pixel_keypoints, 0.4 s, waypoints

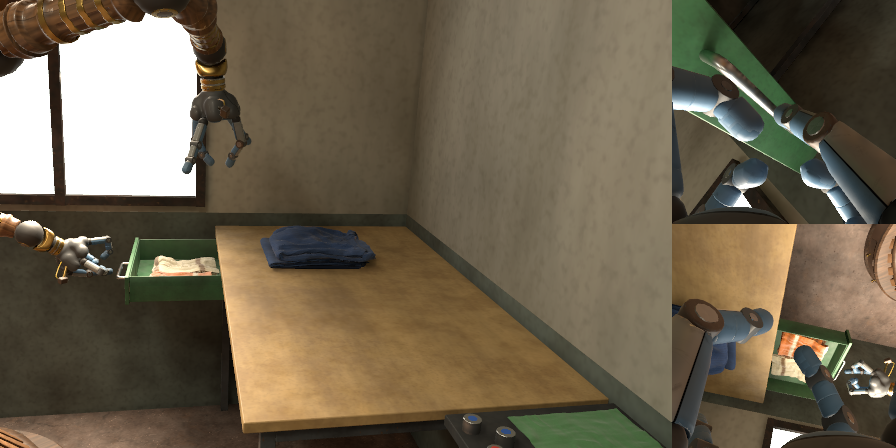R -299 -165 1622, 2 93 36, -93 -12 36, 35, tips 0 -27 179, 144 0 160, 0 27 179, -145 0 159. L -771 156 2136, 65 44 62, -50 86 -10, 14, tips 0 0 178, 34 0 133, 0 -34 132, -34 0 132. Base. Camera 1484, 7 -96 -26

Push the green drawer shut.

R380334500392405501376402499t500499500i503500497m500500500r499500499 L242545501270576500277559501t500501501i500500500m500501500r500500500 B500500500
